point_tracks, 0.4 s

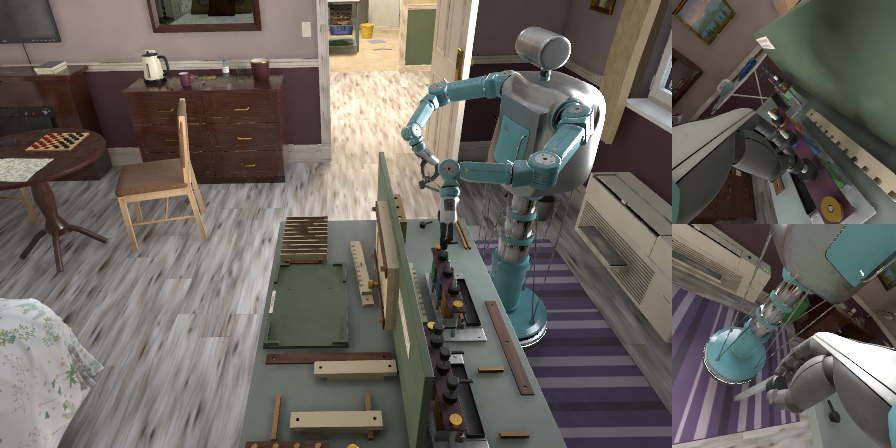R 423 -217 2102, -2 83 56, 84 32 -44, 22, tips 15 27 124, 21 63 125, 4 64 126. L 350 49 1498, 1 85 53, 3 -53 85, 0, tips 15 -45 122, 21 -54 124, 4 -53 123. Base. Camera 1050, -2 -84 -54
0: (431.2, 151.6, 2.035)
1: (423.3, 174.3, 2.111)
2: (431.7, 176.9, 2.093)
3: (0.015, 0.027, 0.124)
4: (0.021, 0.063, 0.125)
5: (0.004, 0.064, 0.126)
10: (446.7, 206.1, 1.434)
11: (441.9, 236.3, 1.506)
12: (442.9, 239.7, 1.489)
13: (0.015, -0.045, 0.122)
14: (0.021, -0.054, 0.124)
15: (0.004, -0.053, 0.123)
base: (0.000, 0.000, 0.000)

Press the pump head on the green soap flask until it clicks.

0: (431.1, 151.6, 2.034)
1: (424.7, 174.8, 2.108)
2: (430.1, 176.4, 2.096)
3: (0.015, 0.032, 0.123)
4: (0.021, 0.061, 0.124)
5: (0.004, 0.061, 0.125)
10: (446.9, 206.7, 1.434)
11: (442.2, 236.8, 1.507)
12: (443.3, 240.2, 1.490)
13: (0.015, -0.041, 0.123)
14: (0.021, -0.055, 0.124)
15: (0.004, -0.054, 0.124)
